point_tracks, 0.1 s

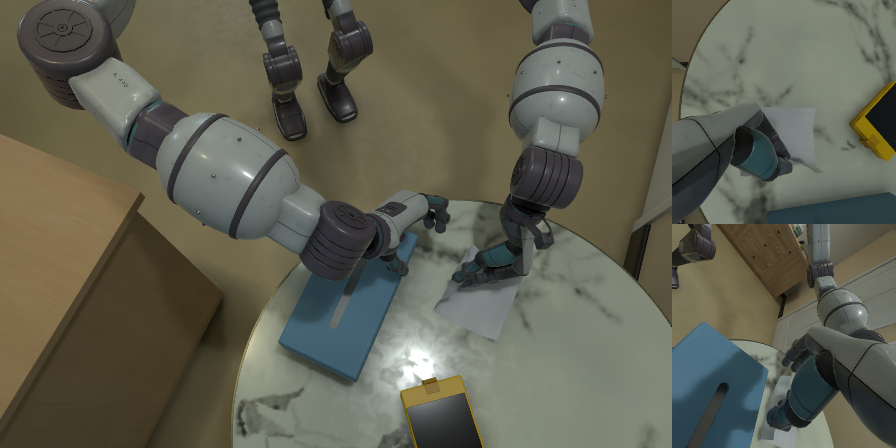R 141 36 894, 41 51 76, 57 -79 22, 78, tips 22 9 153, 30 107 155, 6 107 155. L 240 100 947, -72 48 50, -69 -41 -60, 0, tips 21 -48 154, 25 -66 156, 9 -55 83. Camera 1656, -4 -36 -93
0: (394.0, 207.1, 0.803)
1: (400.8, 266.4, 0.883)
2: (430.8, 221.5, 0.905)
3: (0.022, 0.009, 0.153)
4: (0.030, 0.107, 0.155)
5: (0.006, 0.107, 0.155)
10: (523.9, 247.5, 0.886)
11: (462.1, 275.0, 0.941)
12: (467.9, 278.7, 0.953)
13: (0.021, -0.048, 0.154)
14: (0.025, -0.066, 0.156)
15: (0.009, -0.055, 0.083)

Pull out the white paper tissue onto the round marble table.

0: (394.0, 207.1, 0.803)
1: (400.7, 266.5, 0.883)
2: (430.8, 221.4, 0.905)
5: (0.006, 0.107, 0.154)
10: (523.8, 247.5, 0.886)
11: (462.0, 275.0, 0.941)
12: (467.9, 278.8, 0.953)
13: (0.021, -0.056, 0.152)
14: (0.026, -0.059, 0.153)
15: (0.009, -0.054, 0.084)
